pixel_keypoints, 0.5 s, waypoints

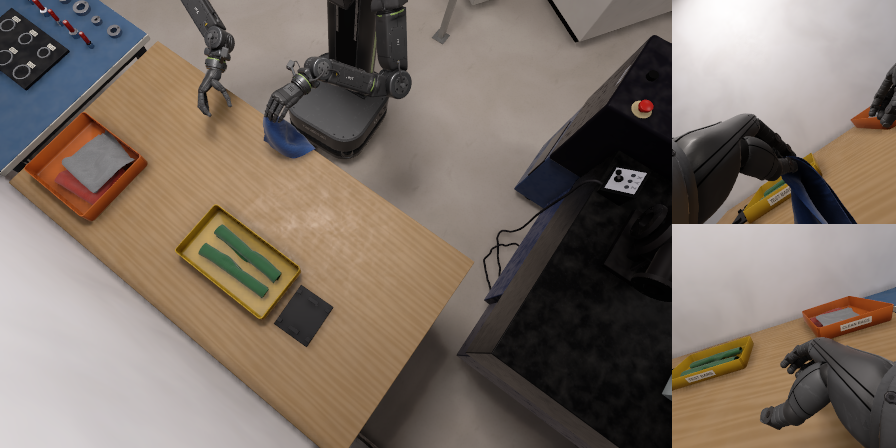R -364 -359 1301, 41 87 29, -88 46 -13, 56, tips 12 5 104, 18 74 105, 3 73 105, -11 74 102, -23 74 92. L -200 -326 1255, -56 67 48, 39 -30 87, 0, tips 14 -33 105, 19 -43 106, 3 -39 106, -10 -38 102, -24 -40 92. Base. Camera 2095, 0 -28 -96

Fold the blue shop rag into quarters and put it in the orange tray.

R363271500393320500372333500t500500500i500500500m500500500r500500500l500502500 L437298440421337464415340466t505461475i496524487m502512492l500499500 B500500500
